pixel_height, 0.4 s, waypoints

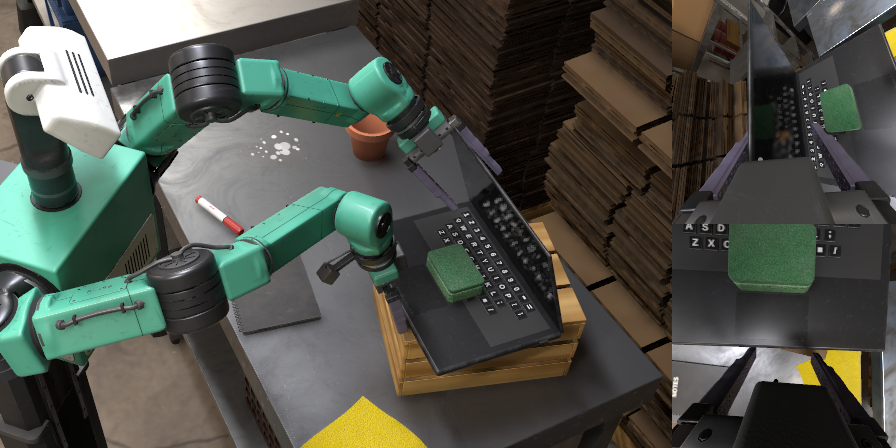R 122 1152 935, 24 97 8, 31 0 -95, 80. L 247 990 1055, 70 66 -27, -71 65 -27, 80. Camera 1328, 2 72 70, 100 -3 0

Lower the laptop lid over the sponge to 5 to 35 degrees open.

R391304176500502501500 L448198318497500509500
